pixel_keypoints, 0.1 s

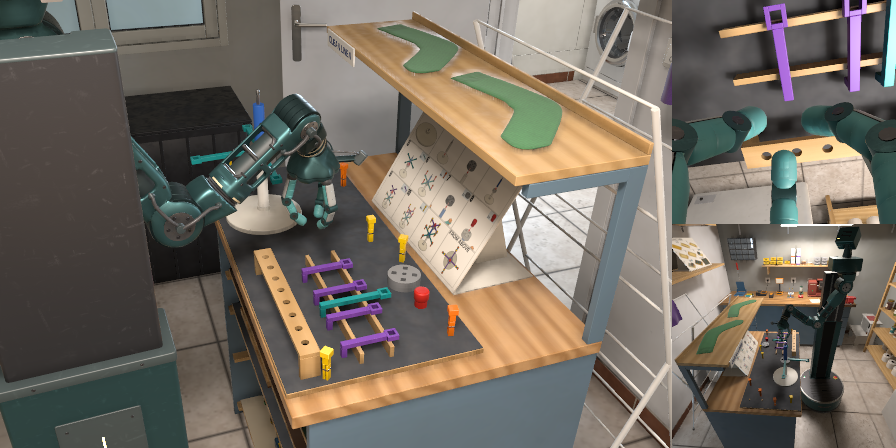R -43 -14 1347, 0 86 51, -34 48 -81, 29, tips 0 -22 152, 20 11 153, -20 11 152. Base. Camera 834, 1 -86 -51

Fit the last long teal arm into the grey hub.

R489438486497510487483531485t500499500i500500500m500500500 B500500500
